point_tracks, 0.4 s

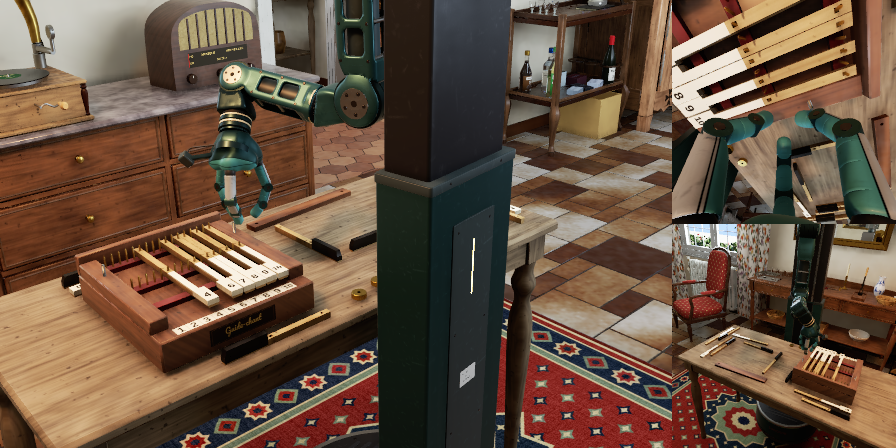R -179 -23 1414, 6 92 38, 18 -39 90, 30, tips 0 -23 152, 20 12 152, -20 12 153. Base. Camera 680, -3 -92 -40
0: (234.2, 150.4, 1.368)
1: (237.1, 216.0, 1.392)
2: (244.9, 206.2, 1.437)
3: (0.000, -0.023, 0.152)
4: (0.020, 0.012, 0.152)
5: (-0.020, 0.012, 0.153)
base: (0.000, 0.000, 0.000)

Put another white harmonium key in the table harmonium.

0: (271.7, 153.9, 1.462)
1: (271.7, 214.6, 1.491)
2: (282.5, 204.9, 1.533)
3: (0.000, -0.023, 0.153)
5: (-0.021, 0.012, 0.152)
